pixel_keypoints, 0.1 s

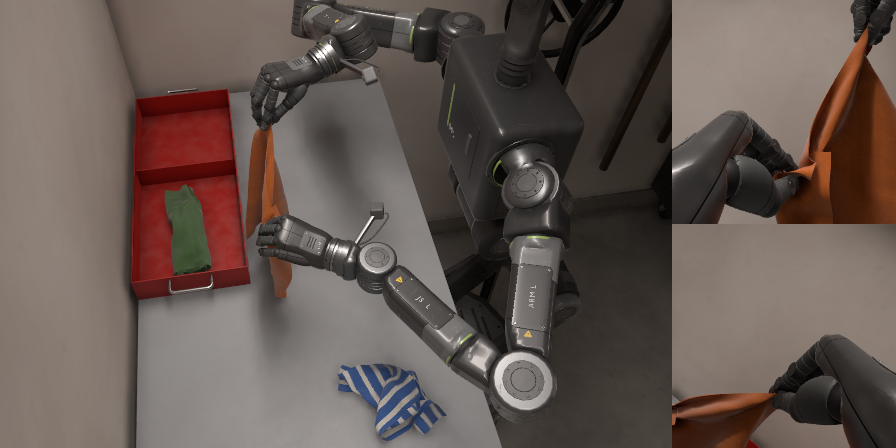R -127 -185 1177, -48 78 40, -71 -8 -70, 0, tips 14 45 125, 22 51 126, 5 50 127, -13 47 122, -28 49 109. L -124 11 1196, -67 -4 75, 66 42 61, 0, tips 15 -37 123, 21 -49 125, 4 -45 124, -13 -48 122, -28 -50 109. Base. Camera 1234, 0 -62 -79

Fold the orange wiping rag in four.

R460260499434347499426344499t506541475i496474487m500486492r500500500l500500500 L473513499437514501427505498t500503500i499488500m500483501r500487500l500486500 B500500500
